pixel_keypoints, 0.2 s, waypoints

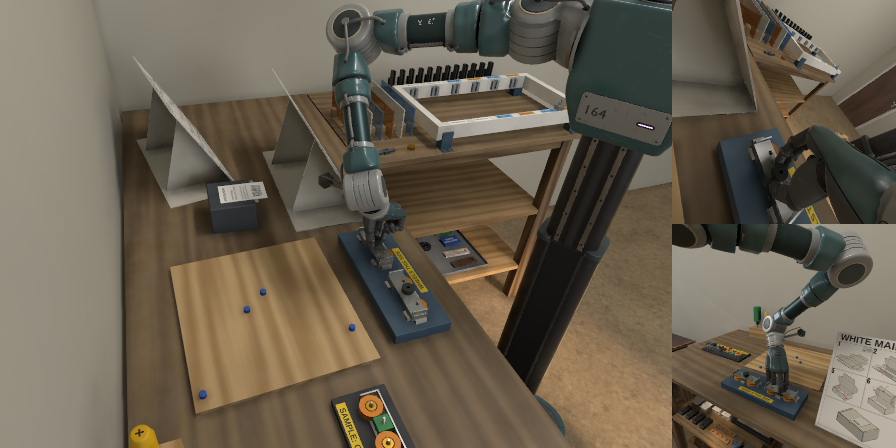R 92 32 1110, -3 79 61, 54 -50 68, 24, tips 15 25 125, 24 63 126, 6 65 125, -10 40 65, -21 39 59. Base. Camera 754, 4 -80 -60

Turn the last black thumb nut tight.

R544456500534526502543514497t500506499i500499500m500499499r500500501l500500501 B500500500
